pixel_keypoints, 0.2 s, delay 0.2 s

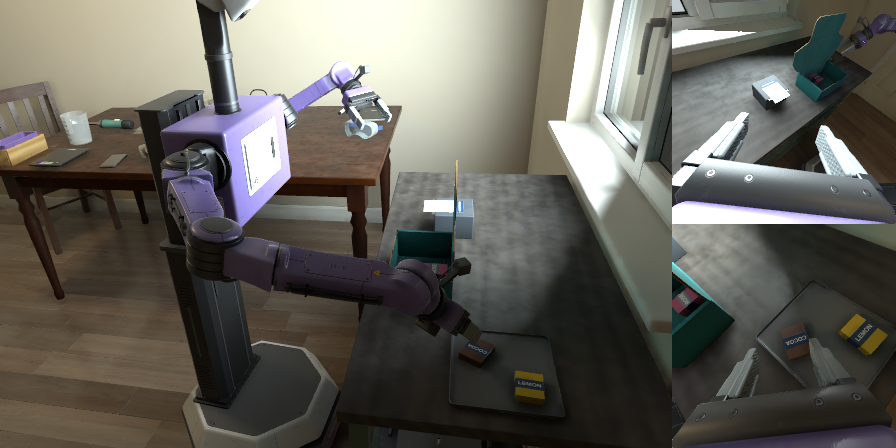R 240 199 1004, 56 45 70, 62 33 -71, 68. L 121 -325 1602, 49 79 -37, -84 32 -44, 94. Base. Camera 746, -6 -88 -46

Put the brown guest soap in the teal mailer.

R604634480609648483648679485 L518305500 B500500500
